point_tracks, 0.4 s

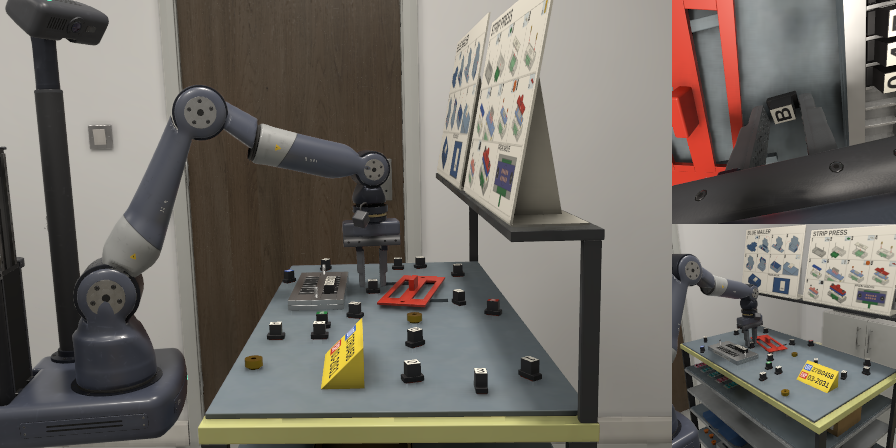R 73 112 1324, 4 99 15, -100 4 -2, 30. Base. Camera 342, -4 -99 -15
0: (369.7, 219.9, 1.306)
1: (384.0, 278.5, 1.324)
2: (359.1, 279.6, 1.323)
base: (0.000, 0.000, 0.000)

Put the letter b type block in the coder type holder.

0: (369.9, 220.2, 1.305)
1: (379.1, 279.2, 1.324)
2: (364.3, 279.8, 1.323)
